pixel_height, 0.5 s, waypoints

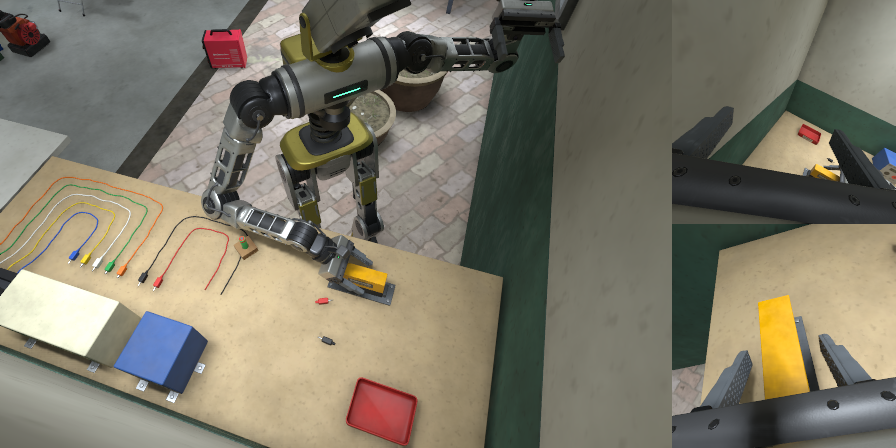R 53 979 436, 73 64 -23, -30 0 -95, 77. L 389 517 721, 1 22 -97, -100 -9 -3, 110. Base. Camera 1053, -2 85 52, 100 2 0

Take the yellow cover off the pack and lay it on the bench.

R362276073500500500460 L530053536 B500500500
